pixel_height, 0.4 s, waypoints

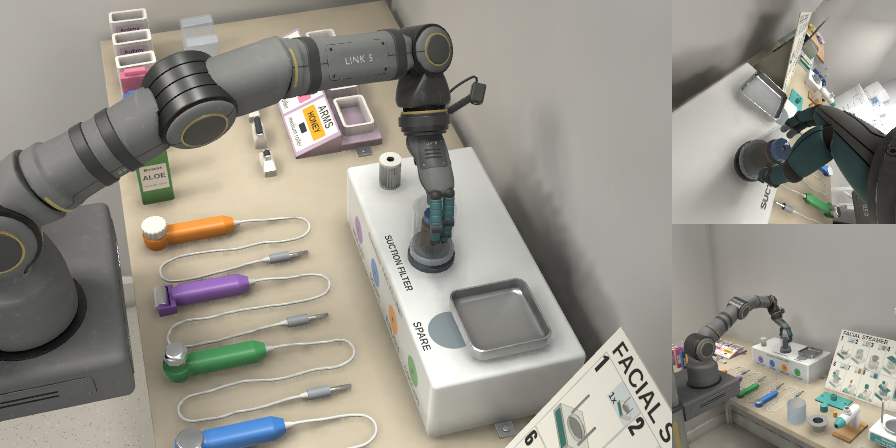R 121 886 923, 1 100 1, 9 1 -100, 59, tips 12 4 104, 17 75 105, 3 75 105. Base. Camera 960, -1 70 72, 100 1 0

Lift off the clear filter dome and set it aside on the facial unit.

R434216074500507501499t500502500i500499500m500500500 B500500500
